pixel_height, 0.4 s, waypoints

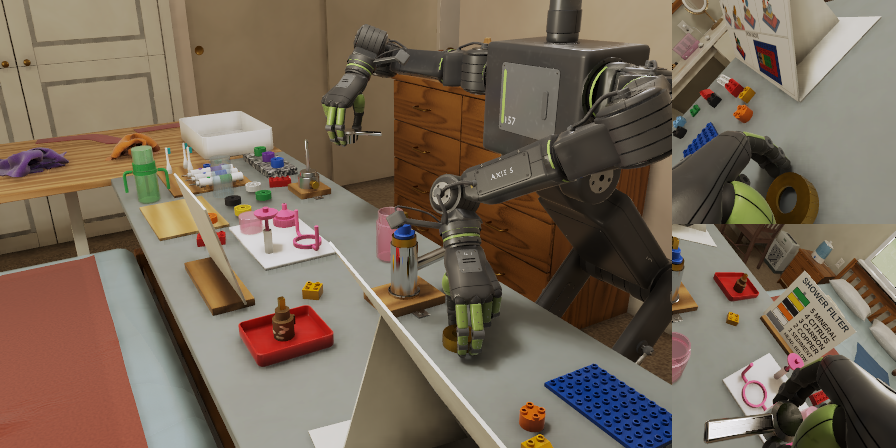R 13 323 1318, -1 100 0, -66 -1 -75, 30, tips 15 24 124, 23 69 125, 6 68 126, -10 43 56, -22 42 50. L 176 527 827, 0 100 0, -10 0 100, 66, tips 15 -6 124, 24 -88 125, 7 -88 125, -10 -40 66, -21 -39 59. Base. Camera 546, -1 37 93, 100 4 0

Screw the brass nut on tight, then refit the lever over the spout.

R347137223500500500486t502527491i498487496m500487495r500500500l501499501 L459333019500500500482t500491500i500511500m500509500r500500500l500500500 B500500500
